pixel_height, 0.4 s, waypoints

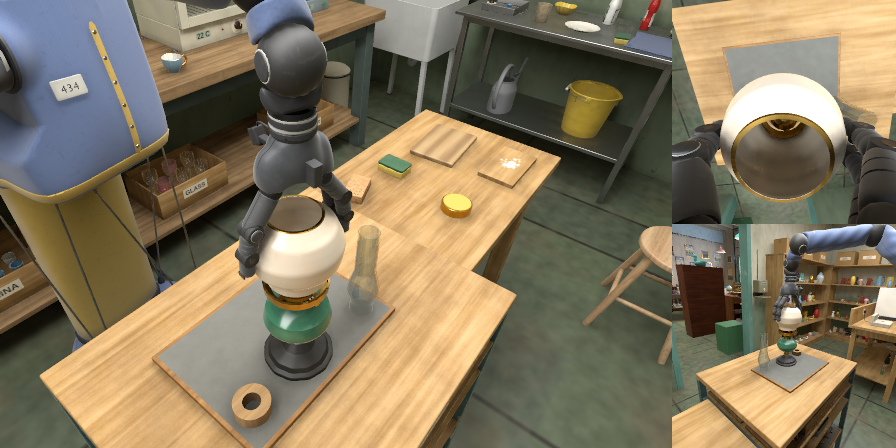R -42 450 493, 0 100 0, 75 0 66, 141, tips 0 -84 178, 15 80 178, -15 80 179. Camera 746, 2 65 76, 100 -4 0

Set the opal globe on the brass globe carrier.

R294239292500501500486t500516504i500488502m500488502
